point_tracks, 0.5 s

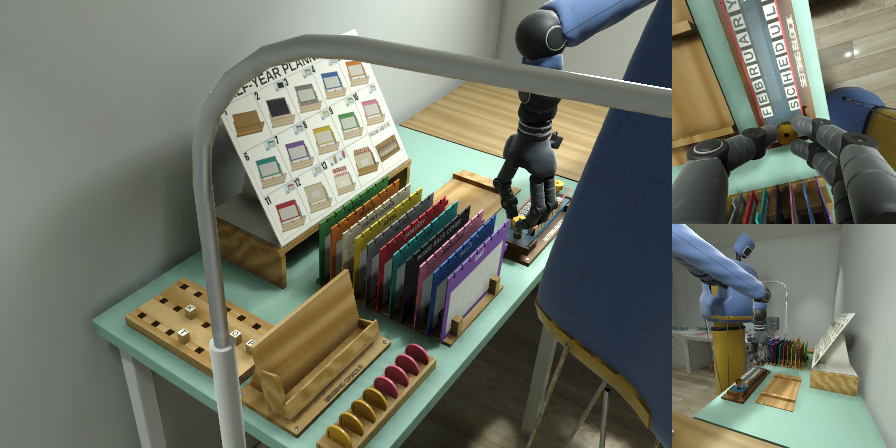R 364 -18 1425, 0 83 55, 56 46 -69, 14, tips 0 -19 175, 15 18 177, -15 18 177. Base. Camera 856, 0 -83 -56
0: (527.7, 160.8, 1.359)
1: (512.3, 210.3, 1.437)
2: (524.9, 218.1, 1.414)
3: (0.000, -0.019, 0.175)
4: (0.015, 0.018, 0.177)
5: (-0.015, 0.018, 0.177)
base: (0.000, 0.000, 0.000)

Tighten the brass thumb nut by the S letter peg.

0: (529.0, 160.5, 1.360)
1: (520.4, 211.5, 1.433)
2: (519.1, 216.6, 1.418)
3: (0.000, -0.001, 0.168)
4: (0.015, 0.005, 0.172)
5: (-0.015, 0.005, 0.172)
